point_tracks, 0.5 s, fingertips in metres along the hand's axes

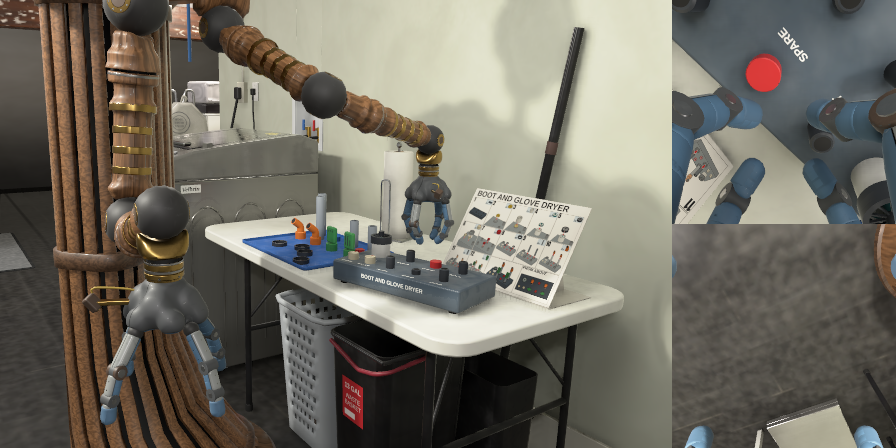R -268 259 973, -2 98 21, 58 -16 80, 195, tips 0 -110 179, 109 0 179, 0 109 179, -109 0 179. L 267 36 1784, 0 98 21, -62 17 -76, 53, tips 0 37 179, 36 0 179, 0 -36 179, -36 0 179. Base. Camera 547, 2 -98 -20
0: (165.1, 313.3, 0.949)
1: (109.3, 411.4, 0.887)
2: (217.4, 361.3, 1.059)
3 thumb: (0.000, -0.110, 0.179)
4 index: (0.109, 0.000, 0.179)
5 middle: (0.000, 0.109, 0.179)
6 ring: (-0.109, 0.000, 0.179)
10: (427.0, 194.8, 1.759)
11: (419.3, 237.4, 1.756)
12: (432.0, 232.9, 1.812)
13 thumb: (0.000, 0.037, 0.179)
14 index: (0.036, 0.000, 0.179)
15 middle: (0.000, -0.036, 0.179)
16 ring: (-0.036, 0.000, 0.179)
base: (0.000, 0.000, 0.000)

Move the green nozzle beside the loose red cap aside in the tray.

0: (165.4, 313.0, 0.949)
1: (109.6, 411.1, 0.887)
2: (217.6, 361.1, 1.060)
10: (398.6, 177.8, 1.849)
11: (388.7, 217.8, 1.858)
12: (408.3, 214.5, 1.896)
14 index: (0.038, 0.000, 0.179)
15 middle: (0.000, -0.037, 0.179)
16 ring: (-0.038, 0.000, 0.179)
